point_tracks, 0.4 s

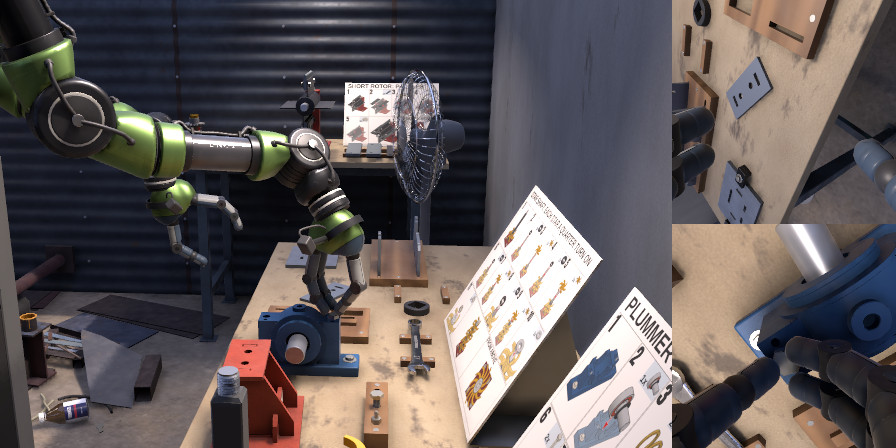R -3 126 1183, -4 96 27, -85 -17 51, 4, tips 0 -11 145, 12 10 147, -12 9 146. L -225 32 1436, 70 66 28, -69 72 5, 80, tips 0 50 145, 12 -48 146, -12 -48 146. Base. Camera 1350, 0 -96 -27
0: (335.6, 229.8, 1.151)
1: (339.3, 304.7, 1.177)
2: (326.6, 301.3, 1.189)
3: (0.000, -0.011, 0.145)
4: (0.012, 0.010, 0.147)
5: (-0.012, 0.009, 0.146)
10: (169.1, 198.0, 1.403)
11: (199.2, 258.5, 1.438)
12: (235.0, 220.8, 1.433)
13: (0.000, 0.050, 0.145)
14: (0.012, -0.048, 0.146)
15: (-0.012, -0.048, 0.146)
base: (0.000, 0.000, 0.000)

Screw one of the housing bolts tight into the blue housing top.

0: (334.9, 231.5, 1.153)
1: (342.3, 304.1, 1.186)
2: (327.6, 305.3, 1.182)
3: (0.000, -0.011, 0.146)
4: (0.012, 0.010, 0.146)
10: (168.9, 198.0, 1.402)
11: (199.1, 258.6, 1.438)
12: (234.9, 220.7, 1.433)
13: (0.000, 0.049, 0.145)
